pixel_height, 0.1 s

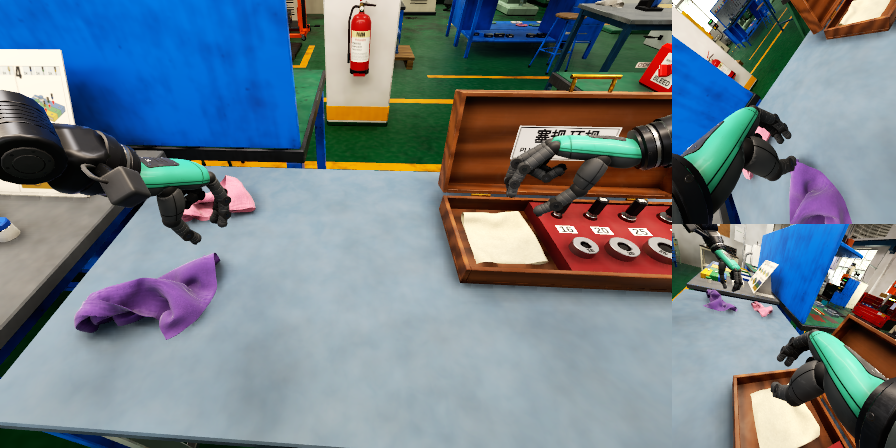R 300 299 363, -48 87 -12, -75 -33 58, 34, tips 15 22 124, 24 71 126, 6 71 125, -10 40 66, -21 39 59. L -198 310 315, 1 100 3, -53 3 -85, 28, tips 15 -26 124, 24 -68 125, 6 -68 125, -10 -40 66, -22 -39 59. Base. Head 4 36. Camera 443, -1 70 72, 100 1 0

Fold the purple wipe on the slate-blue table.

R522197148491512508501t500499500i500500500m500500500r500500500l500500500 L192238127496501502501t500500500i500500500m500500500r500500500l500500500 B500500500
